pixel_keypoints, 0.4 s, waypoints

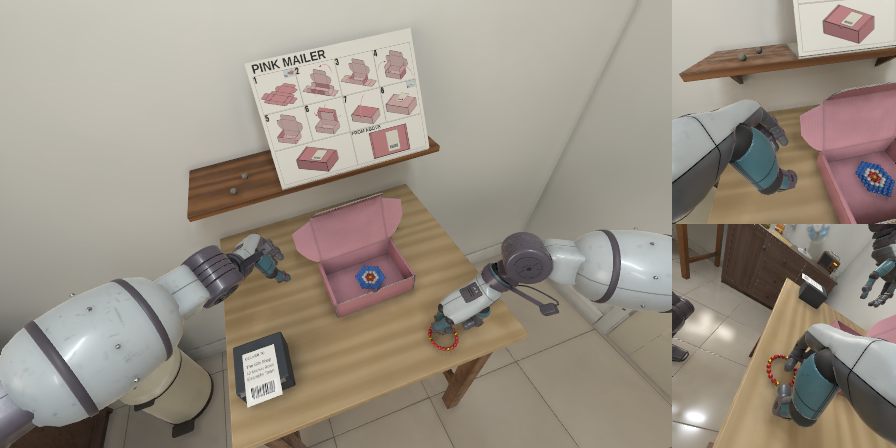R 298 259 748, 12 69 71, -98 20 -4, 12, tips 24 35 133, 26 81 135, 8 54 93. L -142 107 761, 49 46 74, 43 61 -66, 46, tips 22 -24 153, 30 -91 155, 6 -91 154. Base. Camera 1551, -11 -69 -71

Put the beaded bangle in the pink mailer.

R626628534624660530609665529t500500500i500500500m500500500 L410533500448578496439546503t500500500i500500500m500500500 B500500500
